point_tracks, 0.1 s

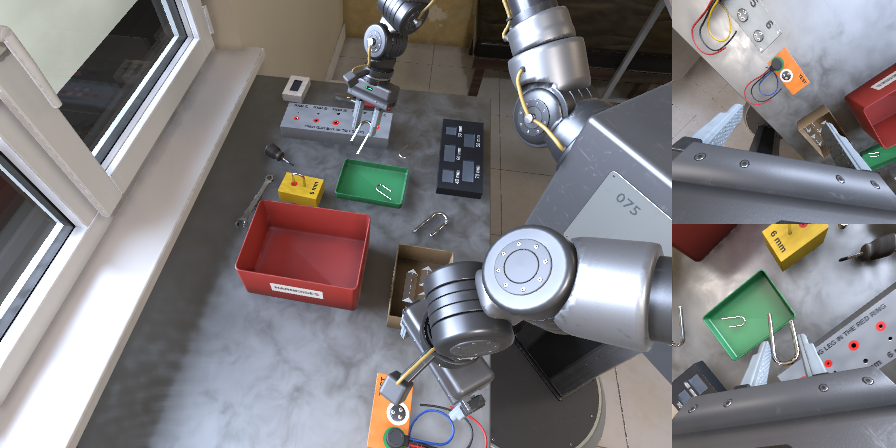R 71 -240 1042, -18 76 63, -79 -49 36, 38. L 131 198 570, 4 56 83, -44 -73 51, 110. Camera 846, -4 -56 -83
0: (375.0, 79.3, 0.967)
1: (373.1, 131.1, 1.032)
2: (353.9, 121.6, 1.053)
10: (447.7, 339.6, 0.471)
11: (405.8, 327.3, 0.604)
12: (459.9, 414.9, 0.537)

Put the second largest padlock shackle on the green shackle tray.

0: (374.5, 85.8, 0.978)
1: (366.2, 135.8, 1.036)
2: (358.9, 133.1, 1.042)
10: (447.4, 339.7, 0.471)
11: (405.6, 327.4, 0.604)
12: (459.6, 414.9, 0.537)
